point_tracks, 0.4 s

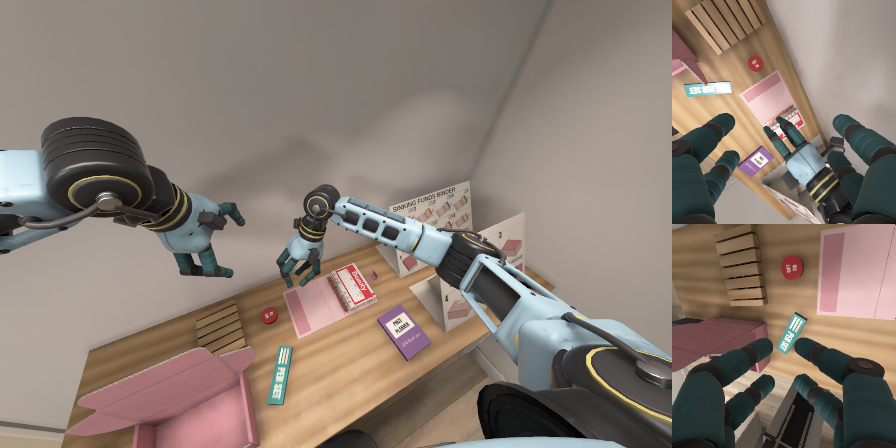R -106 135 574, -35 82 45, 83 6 55, 17, tips 18 -17 131, 19 16 131, -19 17 131, -19 -16 131. L -204 38 406, 5 40 91, 5 -92 40, 81, tips 18 49 131, 19 -49 131, -19 -49 131, -19 48 131. Base. Camera 1584, 0 -73 -68
0: (307.7, 238.7, 0.521)
1: (286.9, 276.3, 0.564)
2: (300.4, 275.3, 0.585)
3: (0.018, -0.017, 0.131)
4: (0.019, 0.016, 0.131)
5: (-0.019, 0.017, 0.131)
6: (-0.019, -0.016, 0.131)
10: (176.9, 215.6, 0.297)
11: (229.3, 218.8, 0.427)
12: (215.4, 272.1, 0.386)
13: (0.018, 0.049, 0.131)
14: (0.019, -0.049, 0.131)
15: (-0.019, -0.049, 0.131)
16: (-0.019, 0.048, 0.131)
base: (0.000, 0.000, 0.000)

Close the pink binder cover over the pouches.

0: (306.6, 238.8, 0.520)
1: (285.9, 276.4, 0.563)
2: (299.5, 275.4, 0.584)
3: (0.018, -0.016, 0.131)
4: (0.019, 0.017, 0.131)
5: (-0.019, 0.016, 0.132)
6: (-0.019, -0.017, 0.131)
10: (174.7, 216.0, 0.296)
11: (227.9, 218.9, 0.426)
12: (214.0, 272.4, 0.386)
16: (-0.019, 0.049, 0.131)
base: (0.002, -0.030, 0.016)
